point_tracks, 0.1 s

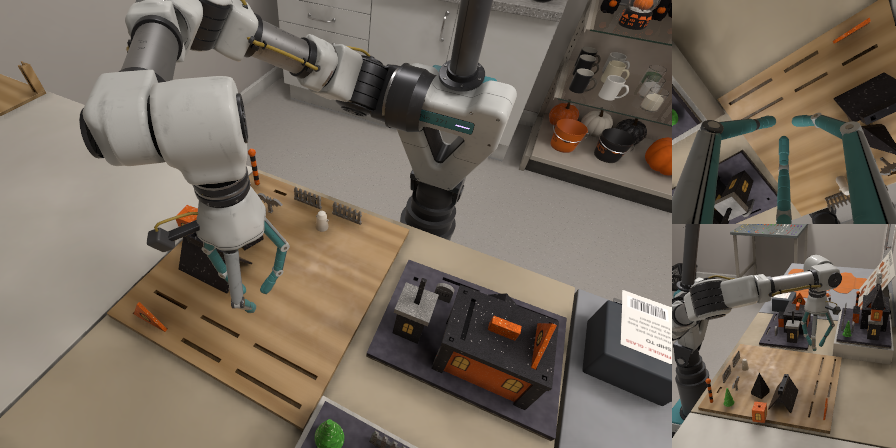R -125 104 587, 0 69 72, -5 -72 69, 26, tips 0 -20 199, 17 10 199, -17 10 199. Base. Camera 651, 1 -68 -74
0: (236.5, 239.2, 0.501)
1: (249.6, 306.3, 0.572)
2: (252.5, 280.0, 0.603)
3: (0.000, -0.020, 0.199)
4: (0.017, 0.010, 0.199)
5: (-0.017, 0.010, 0.199)
base: (0.000, 0.000, 0.000)

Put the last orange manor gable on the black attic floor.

0: (187.0, 238.9, 0.516)
1: (202.5, 303.6, 0.588)
2: (213.1, 278.2, 0.619)
